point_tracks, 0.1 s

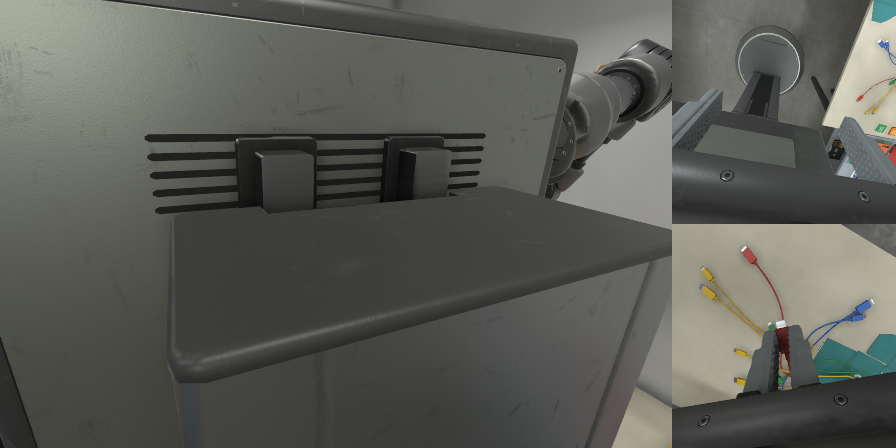R 385 209 745, -11 98 14, -91 -16 39, 11. L -64 -146 468, -3 95 32, 91 -11 40, 110. Base. Camera 653, 3 -95 -32
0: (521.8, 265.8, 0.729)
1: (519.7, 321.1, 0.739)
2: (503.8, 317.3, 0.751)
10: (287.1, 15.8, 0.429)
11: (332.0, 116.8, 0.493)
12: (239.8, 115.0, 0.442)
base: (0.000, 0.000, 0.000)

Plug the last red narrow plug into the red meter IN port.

0: (528.1, 232.9, 0.734)
1: (519.8, 286.6, 0.753)
2: (510.0, 283.5, 0.765)
10: (287.4, 15.0, 0.427)
11: (332.5, 116.5, 0.492)
12: (240.0, 114.7, 0.440)
